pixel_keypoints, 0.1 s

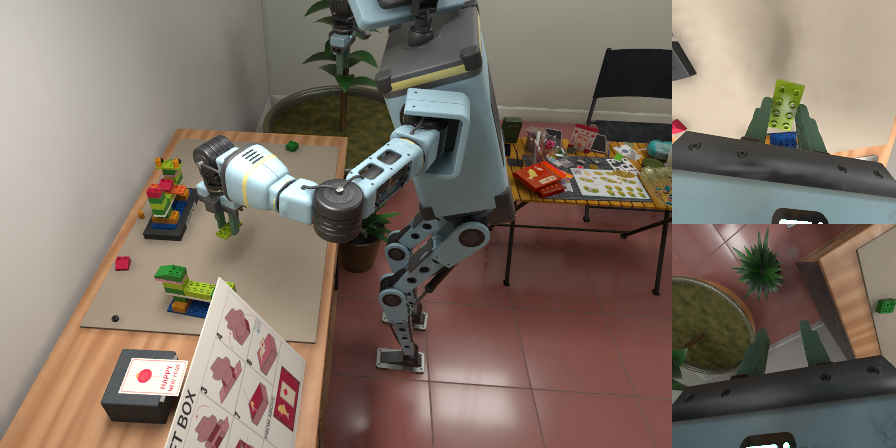R 22 -524 1682, -1 73 68, -37 63 -68, 39. L -261 6 1220, -1 73 68, 86 35 -37, 31. Base. Camera 963, 1 -73 -68

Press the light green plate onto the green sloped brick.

R506212500 L369456466383519470370511465
